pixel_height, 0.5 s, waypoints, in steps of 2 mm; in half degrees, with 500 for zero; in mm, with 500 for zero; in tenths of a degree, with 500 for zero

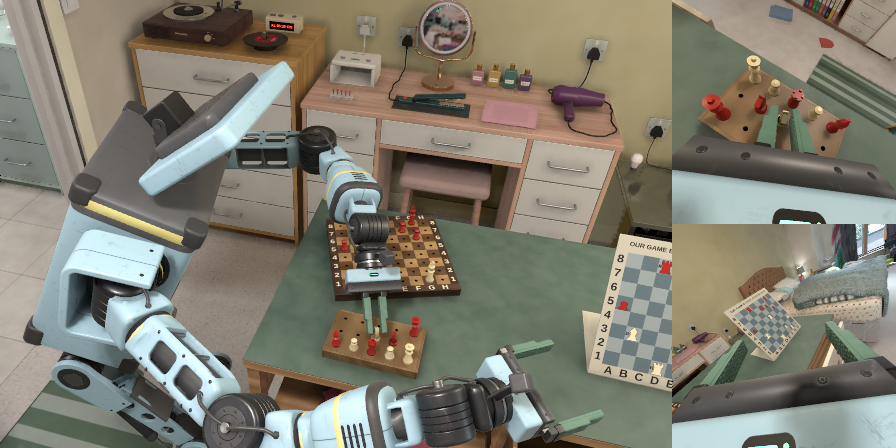R 357 680 527, 93 8 35, 34 15 -93, 110. L 103 869 799, 8 65 -76, -99 0 -11, 17. Base. Camera 1848, 1 60 80, 100 -2 0

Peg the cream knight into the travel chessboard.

R566379584 L376327489500500500483
